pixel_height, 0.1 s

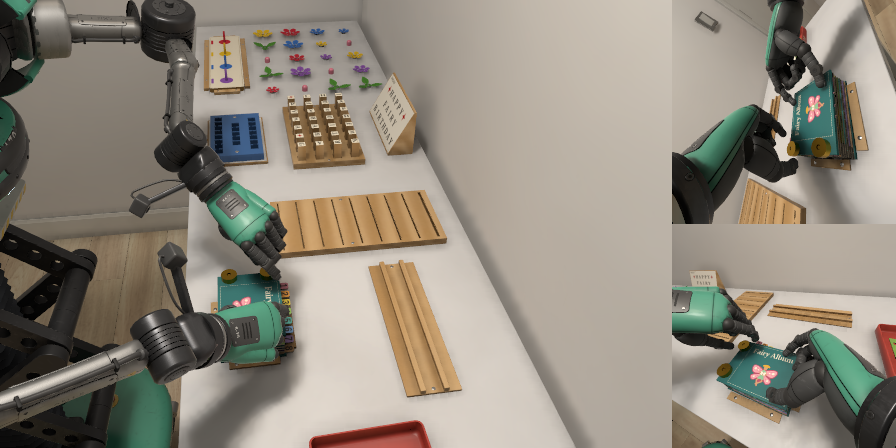R -109 659 607, -15 74 66, 97 0 23, 38, tips 18 11 125, 16 84 125, 6 44 72, -10 41 65, -22 39 58. L -98 649 711, 38 92 8, -59 17 79, 25, tips 15 -19 124, 15 -75 125, 7 -44 74, -10 -41 65, -22 -39 59. Base. Camera 719, 1 62 78, 100 -2 0

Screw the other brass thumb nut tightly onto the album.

R250321056499500501501t497500500i499500500m500500500r500500500l501500499 L265264071490476520501t500500500i500499500m500500500r500500500l501500499 B500500500
